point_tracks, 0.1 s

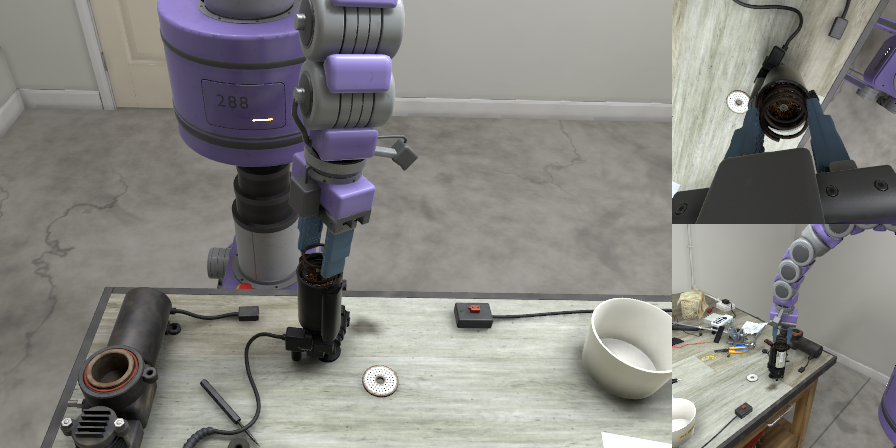R -18 36 708, -13 78 61, -56 -57 60, 43. Camera 677, 3 -75 -66
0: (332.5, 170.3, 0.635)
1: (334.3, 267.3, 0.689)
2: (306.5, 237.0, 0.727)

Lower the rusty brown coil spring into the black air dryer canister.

0: (332.3, 173.9, 0.637)
1: (331.9, 267.9, 0.694)
2: (308.6, 242.3, 0.726)
